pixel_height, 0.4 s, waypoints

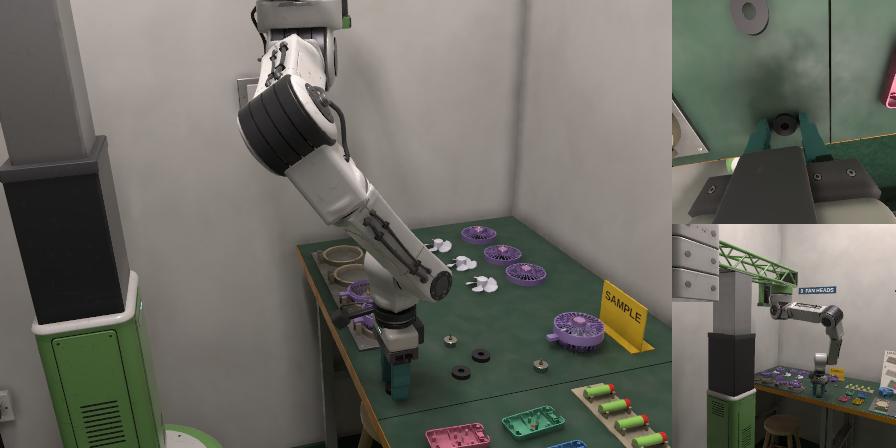R 72 657 892, 0 100 0, 23 0 -97, 43. Base. Camera 672, -2 38 93, 100 4 0

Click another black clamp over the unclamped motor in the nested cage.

R394382014500500500476 B500500500
